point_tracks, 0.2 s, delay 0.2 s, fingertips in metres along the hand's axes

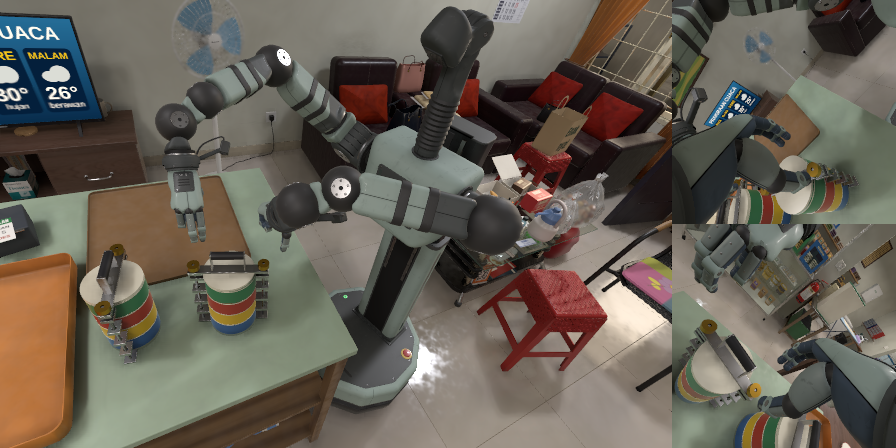R -278 6 687, -14 75 65, 32 65 -69, 48, tips 12 9 104, 20 69 105, 5 70 105, -8 34 55. L -120 24 703, -17 69 70, 46 69 -56, 49, tips 13 -9 104, 20 -70 106, 5 -70 105, -9 -33 56. Base. Camera 810, 15 -73 -67
0: (188.2, 176.0, 0.609)
1: (196.1, 215.1, 0.710)
2: (197.4, 237.5, 0.663)
3 thumb: (0.012, 0.009, 0.104)
4 index: (0.020, 0.069, 0.105)
5 middle: (0.005, 0.070, 0.105)
6 ring: (-0.008, 0.034, 0.055)
10: (280.1, 190.7, 0.618)
11: (283.0, 246.9, 0.683)
12: (270.8, 223.4, 0.722)
13 thumb: (0.013, -0.009, 0.104)
14 index: (0.020, -0.070, 0.106)
15 middle: (0.005, -0.070, 0.105)
16 ring: (-0.009, -0.033, 0.056)
base: (0.000, 0.000, 0.000)

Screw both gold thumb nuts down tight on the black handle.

0: (205.1, 156.9, 0.634)
1: (210.8, 200.4, 0.731)
2: (212.9, 219.2, 0.681)
3 thumb: (0.013, 0.009, 0.104)
4 index: (0.020, 0.070, 0.105)
10: (306.4, 190.1, 0.608)
11: (304.6, 244.9, 0.679)
12: (291.4, 219.9, 0.714)
14 index: (0.020, -0.069, 0.106)
16 ring: (-0.009, -0.033, 0.055)
